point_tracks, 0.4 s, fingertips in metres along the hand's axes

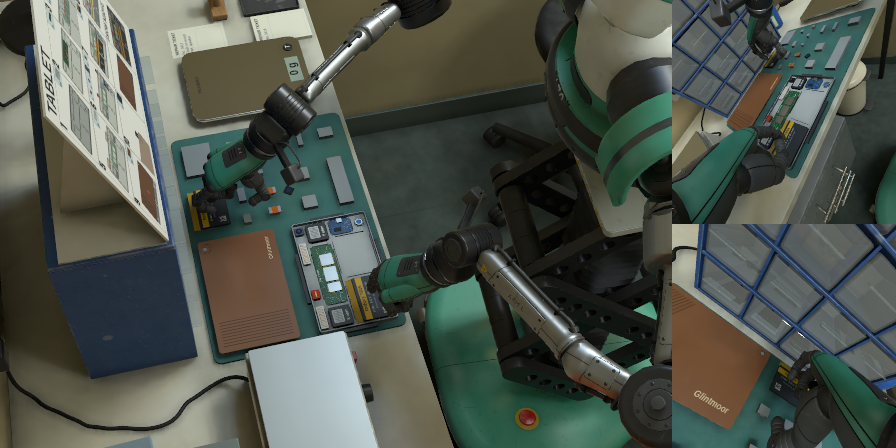R -167 -25 1655, 0 58 82, -97 19 -14, 34, tips 15 13 110, 15 81 111, 6 43 74, -10 40 66, -21 39 60. L 110 118 1537, 13 61 78, 95 15 -27, 0, tips 32 -78 94, 29 -109 121, 5 -41 64, -10 -38 59, -22 -37 55. Base. Camera 1370, 1 -58 -82
0: (225.8, 160.8, 1.557)
1: (248.3, 204.2, 1.659)
2: (215.6, 210.4, 1.651)
3 thumb: (0.015, 0.013, 0.110)
4 index: (0.015, 0.081, 0.111)
5 middle: (0.006, 0.043, 0.074)
6 ring: (-0.010, 0.040, 0.066)
7 little: (-0.021, 0.039, 0.060)
10: (402.0, 255.2, 1.443)
11: (414.5, 302.8, 1.535)
12: (401.6, 300.4, 1.540)
13 thumb: (0.032, -0.078, 0.094)
14 index: (0.029, -0.109, 0.121)
15 middle: (0.005, -0.041, 0.064)
16 ring: (-0.010, -0.038, 0.059)
17 little: (-0.022, -0.037, 0.055)
base: (0.000, 0.000, 0.000)

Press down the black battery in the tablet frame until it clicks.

0: (210.4, 153.5, 1.571)
1: (233.2, 197.0, 1.673)
2: (200.4, 203.2, 1.665)
5 middle: (0.006, 0.044, 0.073)
6 ring: (-0.010, 0.040, 0.065)
10: (402.1, 255.4, 1.443)
11: (414.6, 303.0, 1.535)
12: (401.7, 300.6, 1.540)
16 ring: (-0.010, -0.037, 0.059)
17 little: (-0.021, -0.037, 0.055)
